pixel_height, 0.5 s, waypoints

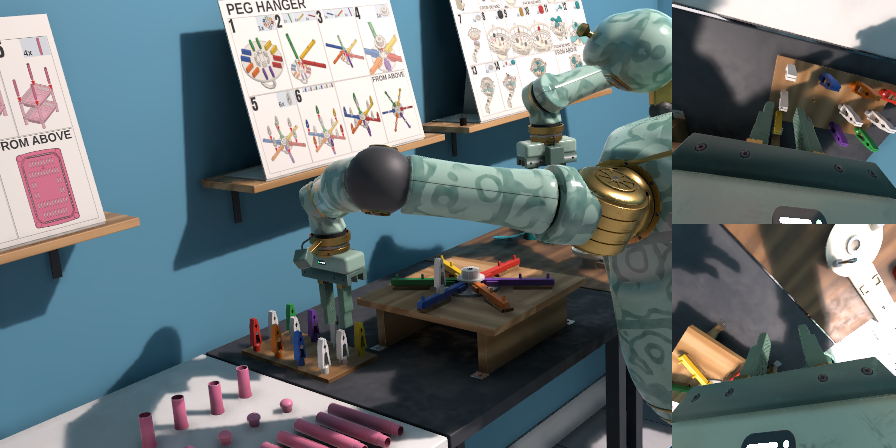R 398 420 1742, 0 100 1, 97 0 24, 40. L -42 517 1402, 1 100 0, -71 0 71, 28. Base. Camera 610, -2 24 97, 100 9 0

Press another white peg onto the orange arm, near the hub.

R547197190 L341349034498500502500 B500500500
